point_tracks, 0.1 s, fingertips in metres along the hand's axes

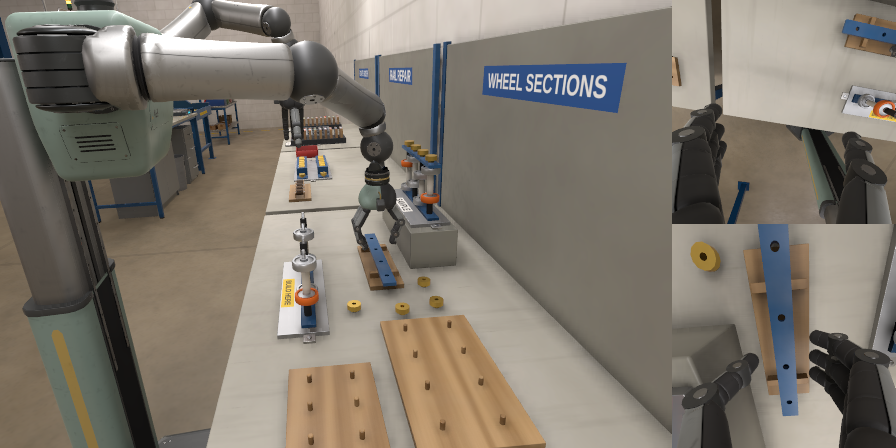R 106 38 1061, 5 94 34, -100 7 -5, 56, tips 0 -38 145, 23 36 147, 0 36 147, -23 36 146. L -118 -252 1233, 5 94 35, 18 34 -93, 126, tips 0 76 145, 23 -74 147, 0 -74 147, -23 -74 147. Base. Camera 488, -5 -94 -35
0: (376.4, 192.2, 1.020)
1: (391.9, 236.9, 1.063)
2: (362.3, 239.1, 1.059)
3 thumb: (0.000, -0.038, 0.145)
4 index: (0.023, 0.036, 0.147)
5 middle: (0.000, 0.036, 0.147)
6 ring: (-0.023, 0.036, 0.146)
10: (291.3, 94.4, 1.191)
11: (297.2, 140.9, 1.165)
12: (292.9, 133.6, 1.301)
13 thumb: (0.000, 0.076, 0.145)
14 index: (0.023, -0.074, 0.147)
15 middle: (0.000, -0.074, 0.147)
16 ring: (-0.023, -0.074, 0.147)
base: (0.000, 0.000, 0.000)

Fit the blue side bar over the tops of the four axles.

0: (376.6, 192.2, 1.020)
1: (392.3, 236.8, 1.063)
2: (362.4, 239.1, 1.059)
10: (291.4, 94.4, 1.191)
11: (297.3, 140.9, 1.165)
12: (292.9, 133.6, 1.300)
